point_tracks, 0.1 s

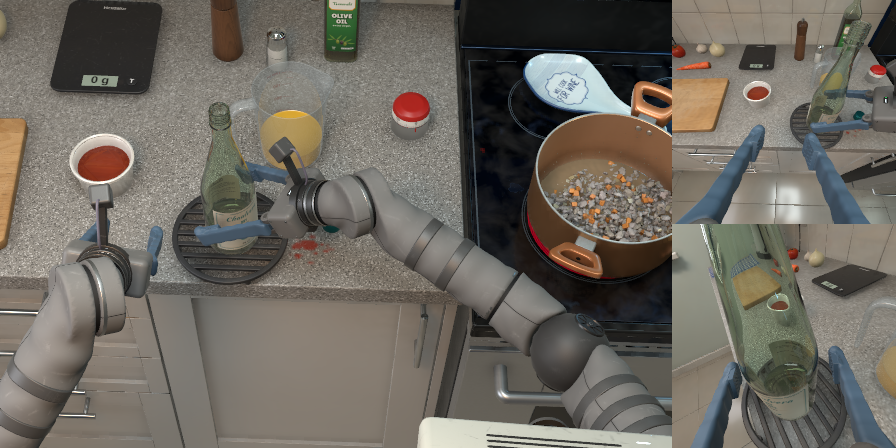R -161 -31 1599, -79 -1 62, 42 -74 52, 118. L -270 16 1397, -1 -26 97, 98 18 6, 53. Camera 1394, 2 -57 -82
0: (287.9, 202.0, 1.524)
1: (203.9, 236.5, 1.562)
2: (248.1, 168.8, 1.635)
10: (109.0, 262.7, 1.282)
11: (154.9, 240.2, 1.400)
12: (99.0, 230.3, 1.395)

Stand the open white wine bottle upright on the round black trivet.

0: (287.8, 202.0, 1.524)
1: (202.9, 237.9, 1.561)
2: (248.8, 167.6, 1.636)
10: (109.0, 262.7, 1.282)
11: (154.9, 240.3, 1.399)
12: (99.0, 230.4, 1.395)
